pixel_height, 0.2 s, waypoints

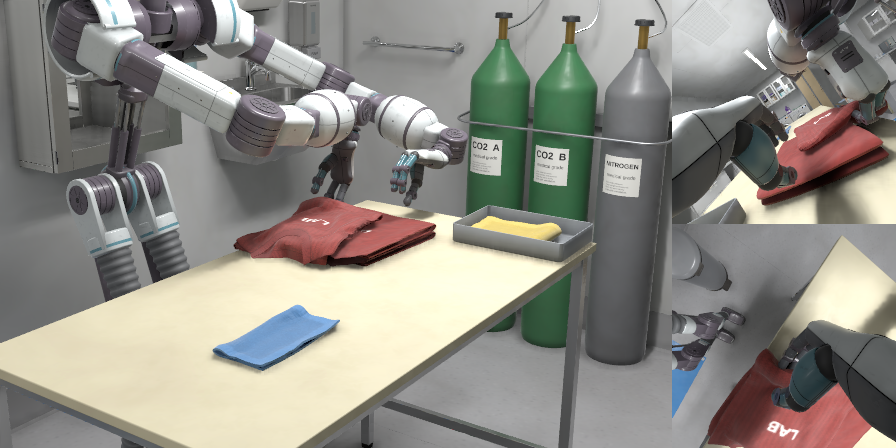R -42 681 2482, -49 55 -68, 33 83 44, 39, tips 21 27 153, 30 85 155, 6 87 154. L 180 667 2470, -37 74 -56, 42 67 61, 50, tips 21 -23 153, 30 -93 155, 6 -93 154. Base. Camera 764, 0 29 96, 100 0 0

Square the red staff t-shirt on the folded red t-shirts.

R320196081500500500491t500504500i500493500m500495500 L402192097500500500501t501500500i500500500m500500500
